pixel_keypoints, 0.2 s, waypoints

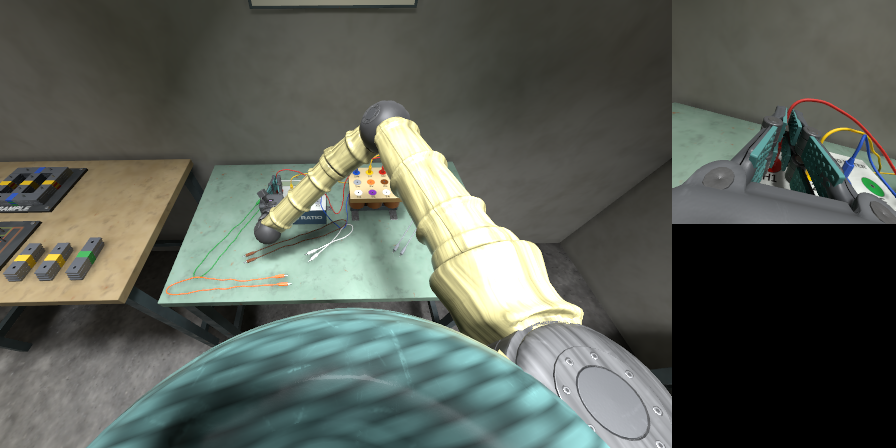R -227 -159 952, -2 -79 61, 100 -1 2, 6. Base. Head -16 53. Camera 809, 0 -60 -80

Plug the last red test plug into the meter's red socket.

R437474507439440510443440509 B500500500 E500500
